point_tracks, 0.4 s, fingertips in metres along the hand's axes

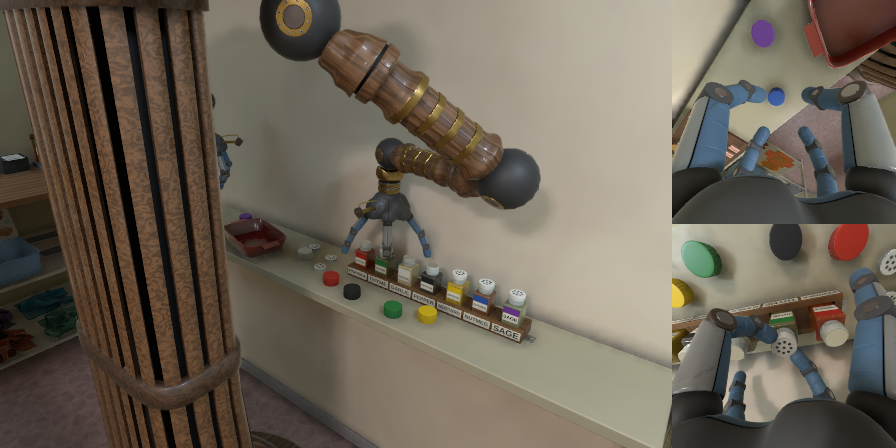R 142 77 1297, 0 92 39, 9 -39 92, 33, tips 0 -25 162, 116 0 177, 0 27 163, -116 0 177. L -446 -151 1639, 0 92 39, 77 25 -59, 75, tips 0 47 179, 47 0 179, 0 -47 179, -47 0 179. Base. Camera 1531, 1 -92 -39
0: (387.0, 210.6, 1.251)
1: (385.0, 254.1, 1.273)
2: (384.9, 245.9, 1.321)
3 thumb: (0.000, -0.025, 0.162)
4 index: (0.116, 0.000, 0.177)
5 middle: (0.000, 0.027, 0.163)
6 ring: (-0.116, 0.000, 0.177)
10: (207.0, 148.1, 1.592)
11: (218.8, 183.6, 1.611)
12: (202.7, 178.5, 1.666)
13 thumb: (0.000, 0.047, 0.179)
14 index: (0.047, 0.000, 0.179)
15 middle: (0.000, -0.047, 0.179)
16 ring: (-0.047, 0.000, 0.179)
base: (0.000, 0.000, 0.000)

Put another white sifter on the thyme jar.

0: (387.1, 210.8, 1.250)
1: (385.1, 254.1, 1.274)
2: (385.0, 246.2, 1.320)
3 thumb: (0.000, -0.025, 0.161)
5 middle: (0.000, 0.026, 0.163)
10: (207.0, 148.1, 1.592)
11: (218.8, 183.6, 1.611)
12: (202.7, 178.5, 1.667)
